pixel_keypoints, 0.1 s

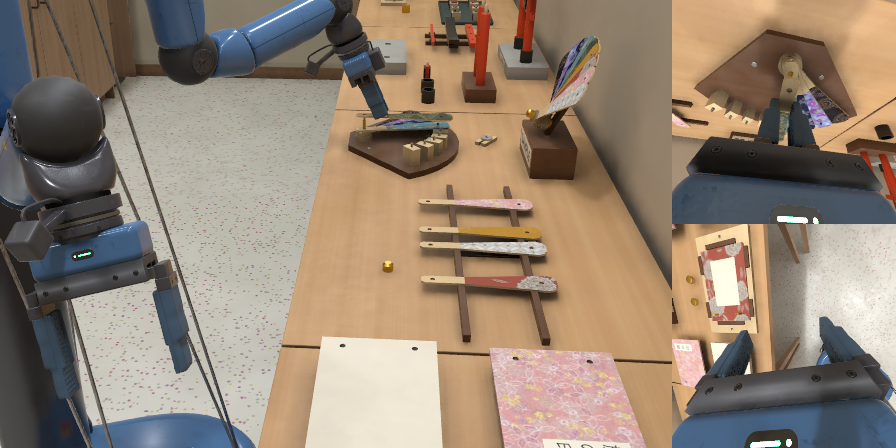R -187 127 721, 23 97 10, -97 23 4, 94. L 86 -227 1622, 41 83 39, 8 -45 89, 17. Base. Camera 1435, 0 -89 -46

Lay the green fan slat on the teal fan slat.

R253518500 L518253503543332498542338507 B500500500
